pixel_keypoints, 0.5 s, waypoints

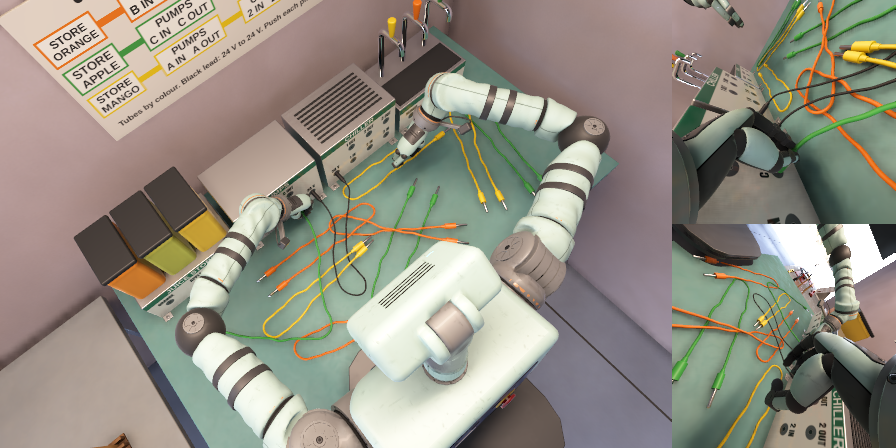R 171 -157 1089, 2 31 95, -77 61 -18, 13, tips 15 22 91, 14 57 92, 5 37 62. L -86 -28 1170, 1 27 96, -76 63 -17, 3, tips 14 -31 104, 18 -45 106, 5 -48 105. Base. Camera 1104, -10 -39 -92

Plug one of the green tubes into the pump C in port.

R574366502574395502561410501t500500500i500501500m500500500 L460456504462482504466476503t506459473i497528482m499517491 B500500500
